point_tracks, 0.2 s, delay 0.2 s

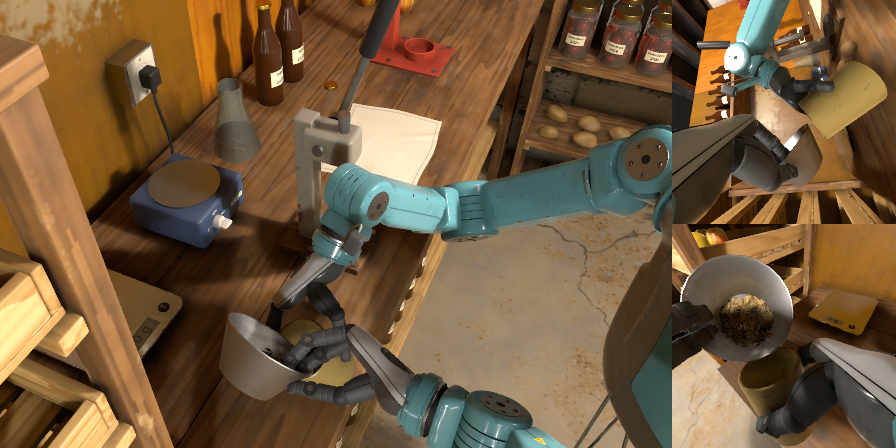R -31 175 856, 22 97 6, -95 20 25, 71, tips 16 4 124, 21 90 125, 4 90 125. L -45 174 733, -93 29 24, 19 91 -37, 0, tips 16 -38 123, 20 -51 125, 4 -52 125. Camera 826, 1 -70 -71
0: (291.3, 267.5, 0.849)
1: (344.7, 350.6, 0.845)
2: (279.7, 360.8, 0.868)
3: (0.016, 0.004, 0.124)
4: (0.021, 0.090, 0.125)
5: (0.004, 0.090, 0.125)
10: (396.3, 350.8, 0.705)
11: (297.0, 385.8, 0.730)
12: (294.0, 368.1, 0.737)
13: (0.016, -0.038, 0.123)
14: (0.020, -0.051, 0.125)
15: (0.004, -0.052, 0.125)

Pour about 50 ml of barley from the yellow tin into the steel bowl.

0: (291.5, 267.3, 0.849)
1: (339.4, 351.3, 0.846)
2: (284.8, 359.8, 0.866)
3: (0.018, 0.041, 0.118)
4: (0.020, 0.066, 0.124)
5: (0.004, 0.077, 0.123)
10: (396.6, 350.8, 0.704)
11: (297.2, 385.7, 0.729)
12: (294.2, 368.0, 0.737)
13: (0.020, -0.067, 0.108)
14: (0.019, -0.032, 0.116)
15: (0.005, -0.041, 0.119)
